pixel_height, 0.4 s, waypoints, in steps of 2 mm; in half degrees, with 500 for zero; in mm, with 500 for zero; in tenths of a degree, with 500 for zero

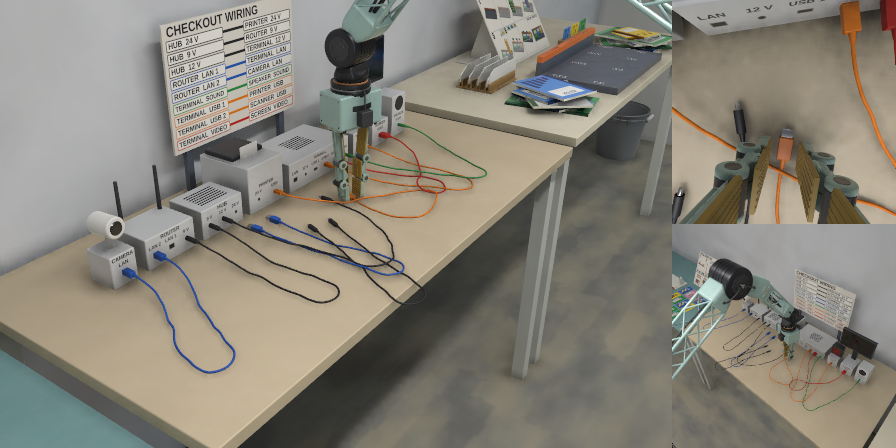R 31 737 1573, 1 100 0, 80 0 61, 30. Base. Camera 1567, 0 47 88, 100 1 0

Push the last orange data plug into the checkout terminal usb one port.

R350188414500500500470 B500500500
